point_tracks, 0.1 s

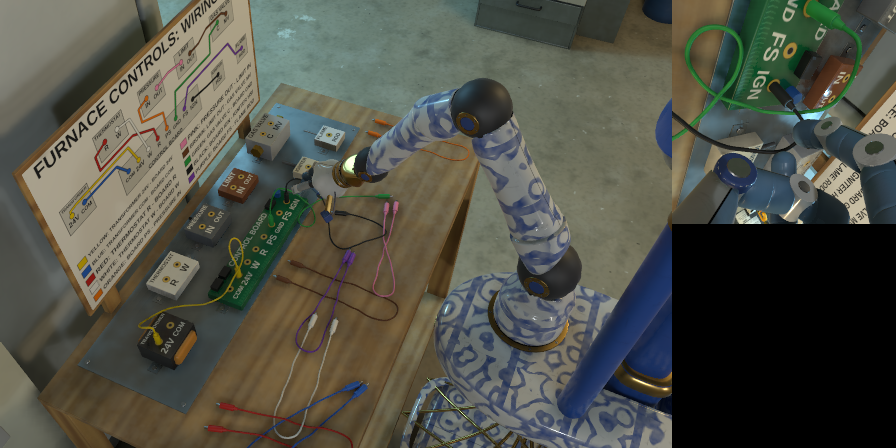R -73 -83 1531, -59 15 80, -61 -73 -31, 23, tips 0 28 103, 14 8 147, -13 8 146. Base. Camera 2071, 1 -63 -77
0: (333.6, 176.8, 1.436)
1: (309.3, 194.1, 1.538)
2: (297.7, 180.3, 1.524)
3: (0.000, 0.028, 0.103)
4: (0.014, 0.008, 0.147)
5: (-0.013, 0.008, 0.146)
base: (0.000, 0.000, 0.000)

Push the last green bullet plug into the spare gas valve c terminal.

0: (329.4, 162.3, 1.417)
1: (317.5, 188.6, 1.524)
2: (302.5, 177.3, 1.518)
4: (0.014, 0.007, 0.147)
5: (-0.014, 0.008, 0.146)
